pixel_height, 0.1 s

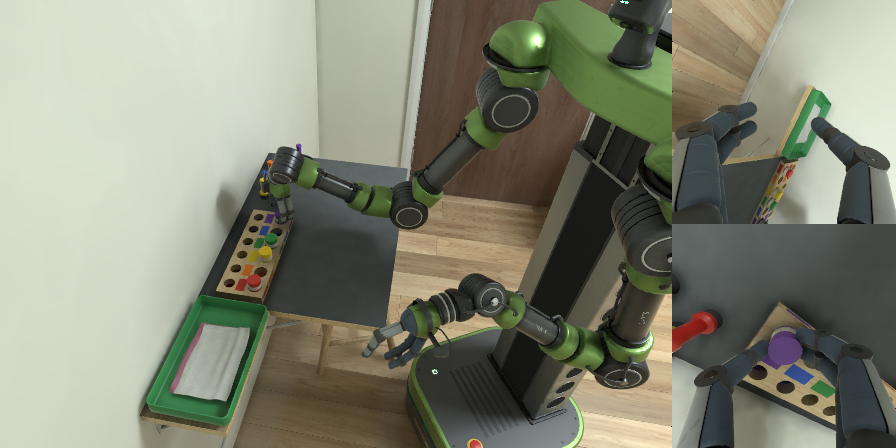R -163 992 1088, 0 100 0, 52 0 -86, 27, tips 0 -23 145, 12 21 146, -12 22 146. L 92 883 545, -67 71 -23, -67 -71 -23, 60, tips 0 39 145, 12 -38 146, -12 -38 147. Base. Camera 1045, 0 69 72, 100 0 0

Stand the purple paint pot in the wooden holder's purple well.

R280212053500500500503t500498499i500503500m500503500 L380354162500500500501t500500500i500500500m500500500 B500500500
